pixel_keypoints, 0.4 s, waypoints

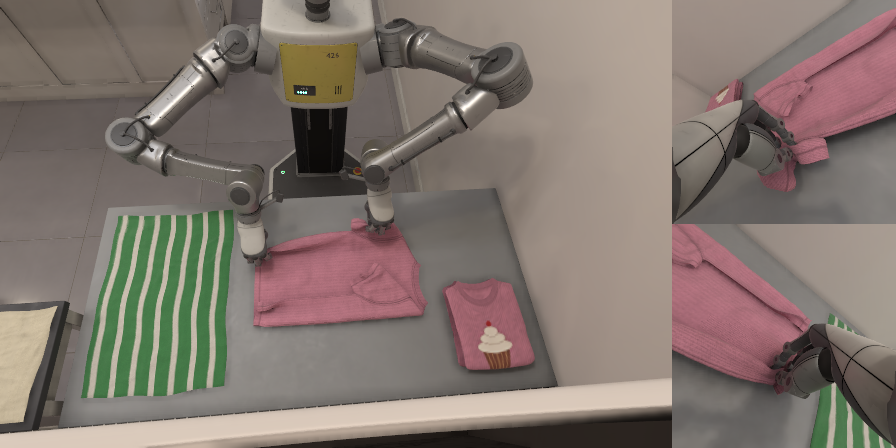R -214 84 1081, -3 34 94, 7 94 -34, 0, tips 19 51 131, 32 58 135, 6 59 134, -11 55 131. L 108 1 1099, -6 36 93, -30 -90 32, 0, tips 19 -50 131, 31 -57 134, 6 -59 134, -11 -55 132. Base. Camera 1844, 3 -45 -89

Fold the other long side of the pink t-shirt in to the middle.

R419532474426535480426550480t502524488i490484493m500491496r500500500 L545487452536500459538510460t502476488i490518492m500509496r500501500 B500500500
